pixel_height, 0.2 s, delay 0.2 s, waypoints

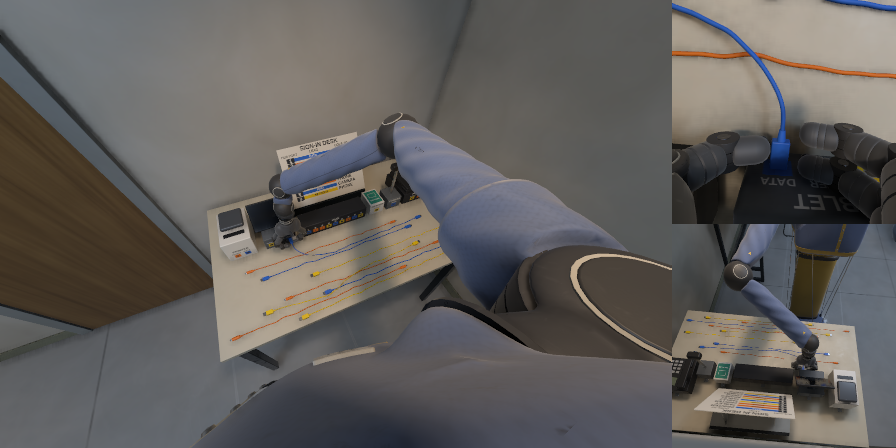R -217 911 589, -5 100 3, -90 -4 -44, 23, tips 0 -23 158, 15 22 160, -15 23 161. Base. Camera 938, 0 79 61, 100 0 0

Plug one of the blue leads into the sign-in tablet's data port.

R290240052501500499501t500499501i500501500m500499500 B500500500
